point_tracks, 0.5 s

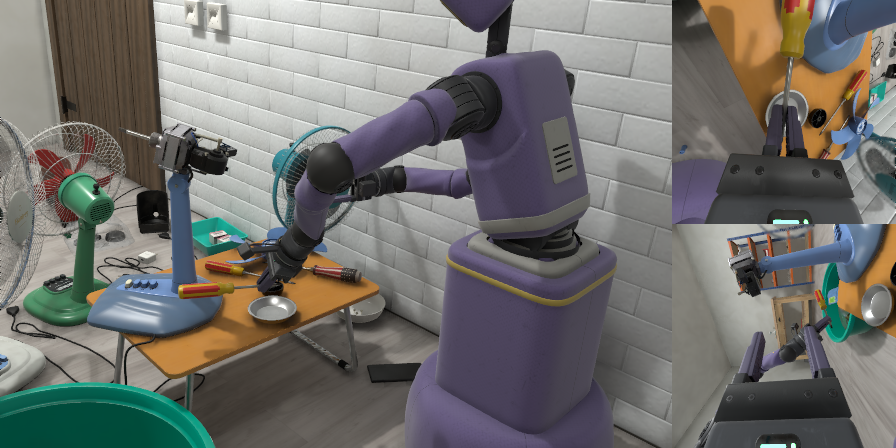R -4 -83 1569, -89 15 -43, -3 92 39, 46. L -151 125 1397, -55 63 55, -22 -74 63, 5. Camera 1053, 3 -92 -39
0: (377.8, 181.0, 1.621)
1: (333.9, 174.0, 1.556)
2: (333.0, 200.5, 1.582)
10: (291.8, 247.8, 1.331)
11: (261.4, 278.2, 1.405)
12: (263.1, 287.8, 1.389)

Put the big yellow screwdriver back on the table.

0: (377.8, 181.0, 1.621)
1: (334.0, 174.0, 1.556)
2: (333.1, 200.5, 1.582)
10: (276.3, 269.1, 1.343)
11: (241.7, 303.0, 1.398)
12: (245.5, 310.6, 1.388)
